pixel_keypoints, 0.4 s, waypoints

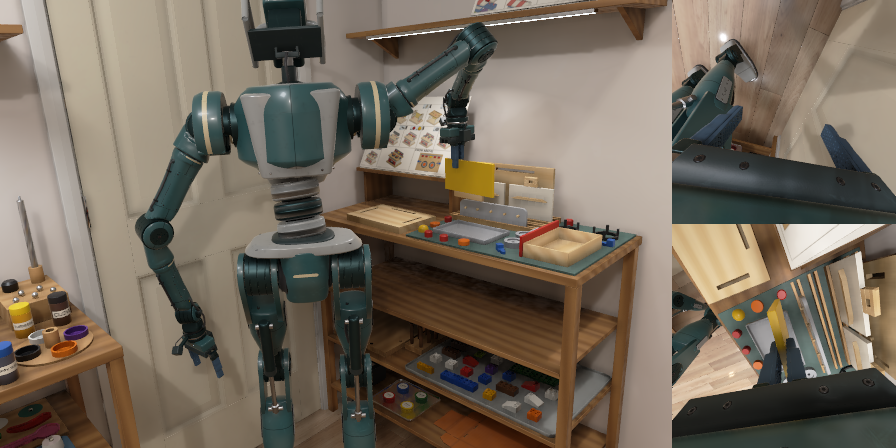R 395 -194 1727, 7 96 27, 84 -20 50, 9. L -404 452 1679, 19 89 41, -75 -14 64, 110. Base. Camera 1387, -6 -96 -28

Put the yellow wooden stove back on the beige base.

R587366529587420529592418527 B500500500
